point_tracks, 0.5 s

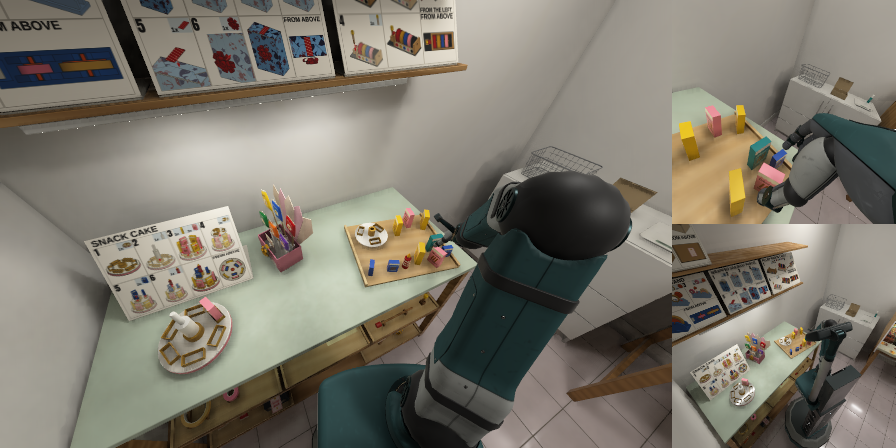R 390 57 808, -23 42 88, 83 -39 40, 44, tips 15 6 124, 15 87 125, 6 43 74. Base. Head -3 45. Camera 786, 0 -71 -70
0: (467.9, 225.2, 0.702)
1: (437.3, 242.6, 0.795)
2: (448.6, 235.2, 0.821)
3: (0.015, 0.006, 0.124)
4: (0.015, 0.087, 0.125)
5: (0.006, 0.043, 0.074)
base: (0.000, 0.000, 0.000)
head: (-0.050, 0.779)

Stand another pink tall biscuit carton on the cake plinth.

0: (467.1, 232.1, 0.719)
1: (437.1, 248.1, 0.812)
2: (448.5, 240.9, 0.837)
4: (0.015, 0.088, 0.125)
5: (0.006, 0.043, 0.073)
